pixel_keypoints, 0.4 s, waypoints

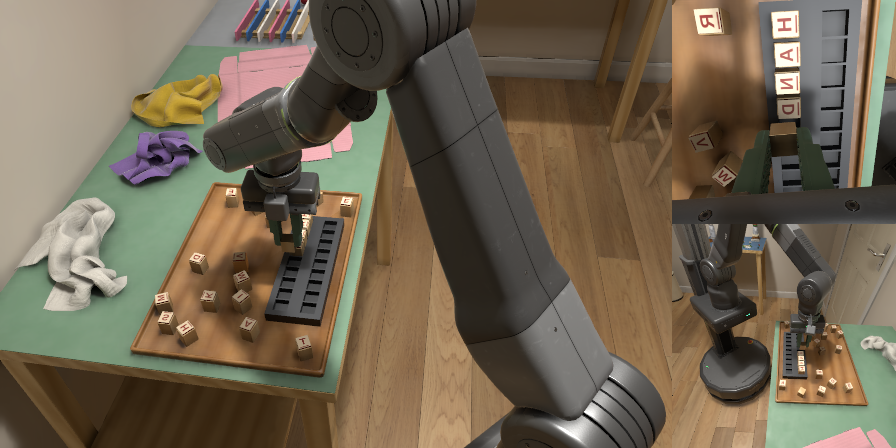R -78 21 964, 5 72 69, 99 6 -13, 21. Base. Camera 1552, -5 -72 -69

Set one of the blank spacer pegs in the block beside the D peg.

R446437497448521497461522499
